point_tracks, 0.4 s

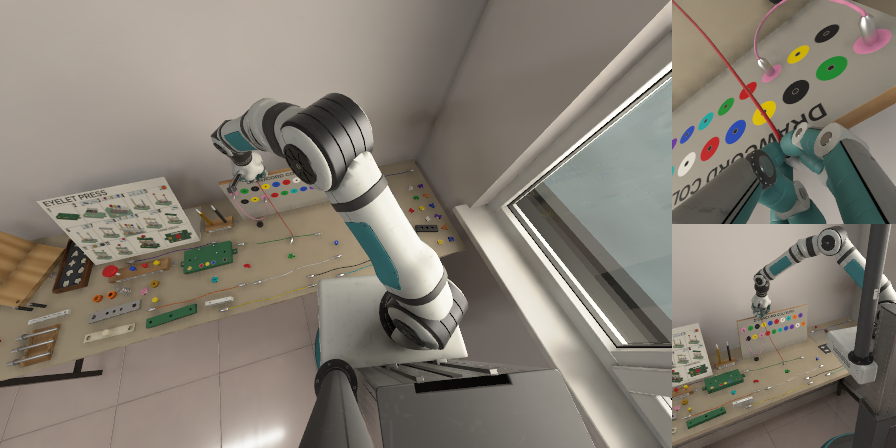R -298 -170 831, -8 21 97, -26 -95 18, 29, tips 0 28 100, 7 0 144, 12 15 147, -13 15 146, -7 0 144. Base. Camera 917, 0 -48 -88
0: (244.6, 161.6, 0.714)
1: (255.9, 183.1, 0.827)
2: (253.3, 171.2, 0.836)
3: (0.000, 0.028, 0.100)
4: (0.007, 0.000, 0.144)
5: (0.012, 0.015, 0.147)
6: (-0.013, 0.015, 0.146)
7: (-0.007, 0.000, 0.144)
base: (0.000, 0.000, 0.000)

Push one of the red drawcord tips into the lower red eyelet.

0: (244.3, 164.4, 0.696)
1: (256.0, 185.5, 0.810)
2: (252.9, 171.8, 0.818)
3: (0.000, 0.028, 0.101)
4: (-0.011, 0.002, 0.130)
5: (0.012, 0.020, 0.147)
6: (-0.008, 0.022, 0.148)
7: (0.011, 0.002, 0.130)
